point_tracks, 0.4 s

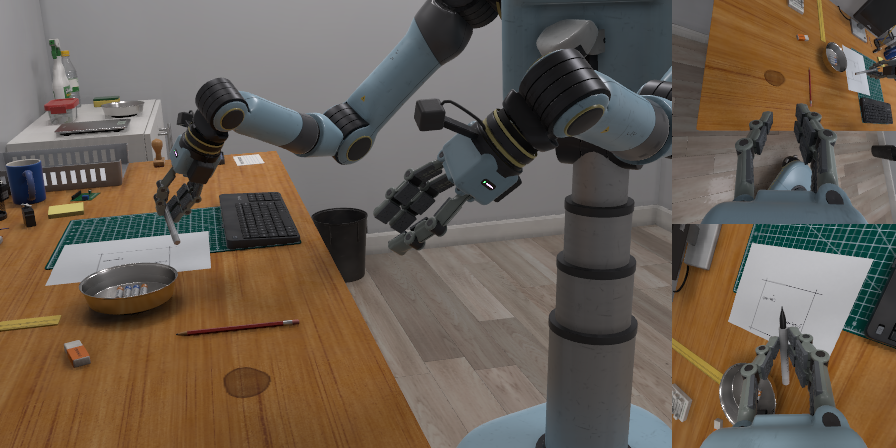R -293 -25 1332, -49 72 50, 79 12 60, 11. L 66 8 845, -68 59 44, -13 -69 71, 30. Camera 463, -5 -95 -30
0: (193.8, 156.4, 1.272)
1: (158.1, 207.7, 1.323)
2: (174.5, 210.0, 1.341)
10: (477.5, 162.8, 0.792)
11: (390.6, 215.1, 0.862)
12: (399.1, 246.8, 0.827)

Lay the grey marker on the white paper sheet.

0: (192.0, 149.3, 1.295)
1: (159.4, 195.8, 1.357)
2: (170.0, 198.1, 1.368)
10: (477.5, 163.1, 0.792)
11: (390.6, 215.3, 0.863)
12: (399.2, 247.1, 0.827)
